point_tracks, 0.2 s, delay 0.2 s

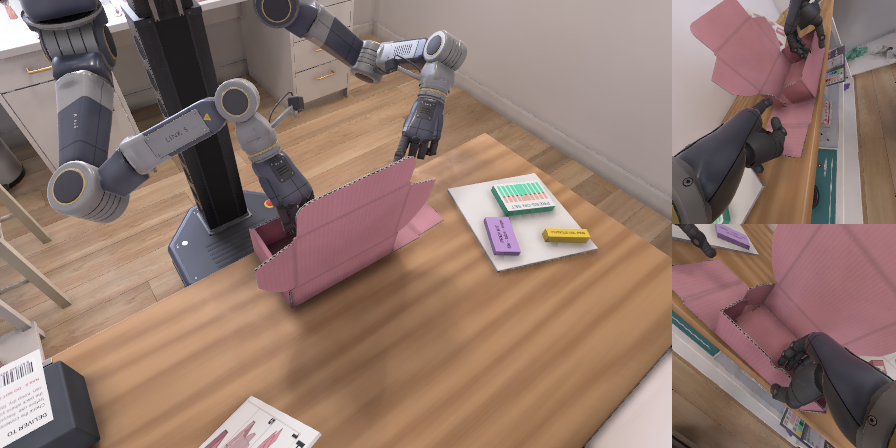R -80 -21 762, -5 60 79, 71 58 -40, 30, tips 16 24 124, 21 70 126, 4 70 125, -13 70 122, -28 72 109. L 159 -140 868, -7 73 68, 35 -62 70, 0, tips 30 -83 87, 27 -143 97, 5 -40 64, -9 -34 62, -15 -29 84. Base. Camera 639, 2 -63 -77
0: (291.9, 168.8, 0.666)
1: (285.9, 205.2, 0.772)
2: (302.9, 219.9, 0.752)
3: (0.016, 0.024, 0.124)
4: (0.021, 0.070, 0.126)
5: (0.004, 0.070, 0.125)
6: (-0.013, 0.070, 0.122)
7: (-0.028, 0.072, 0.109)
10: (417.3, 110.9, 0.786)
11: (406.7, 158.2, 0.875)
12: (404.8, 162.8, 0.861)
13: (0.030, -0.083, 0.087)
14: (0.027, -0.143, 0.097)
15: (0.005, -0.040, 0.064)
16: (-0.009, -0.034, 0.062)
17: (-0.015, -0.029, 0.084)
base: (0.000, 0.000, 0.000)

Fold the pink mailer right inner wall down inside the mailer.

0: (292.1, 175.7, 0.679)
1: (286.4, 210.4, 0.784)
2: (303.0, 224.9, 0.765)
3: (0.015, 0.024, 0.124)
6: (-0.012, 0.070, 0.122)
10: (417.2, 111.0, 0.786)
11: (406.7, 158.3, 0.875)
12: (404.7, 162.9, 0.861)
16: (-0.010, -0.037, 0.058)
17: (-0.014, -0.028, 0.075)
